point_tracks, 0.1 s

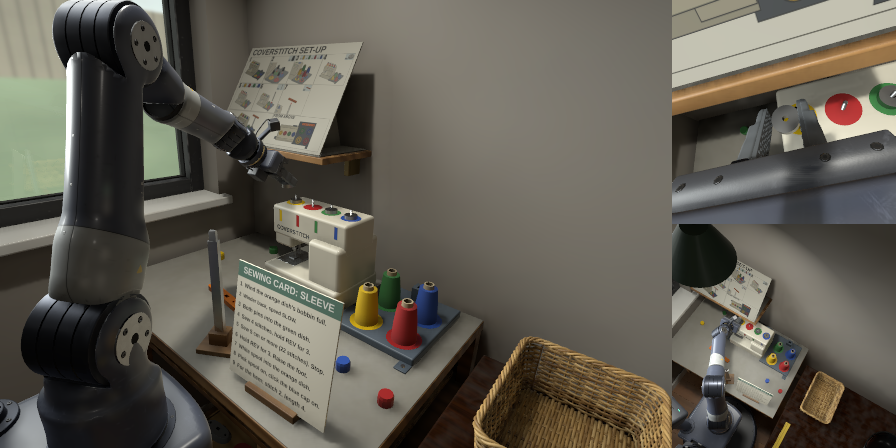R -128 -114 980, 48 38 79, 79 21 -58, 31. Base. Camera 520, 4 -94 -33
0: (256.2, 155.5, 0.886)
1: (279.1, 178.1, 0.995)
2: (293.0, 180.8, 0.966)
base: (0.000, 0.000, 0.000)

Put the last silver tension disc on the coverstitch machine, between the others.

0: (271.5, 154.5, 0.859)
1: (293.4, 179.2, 0.966)
2: (306.7, 182.0, 0.939)
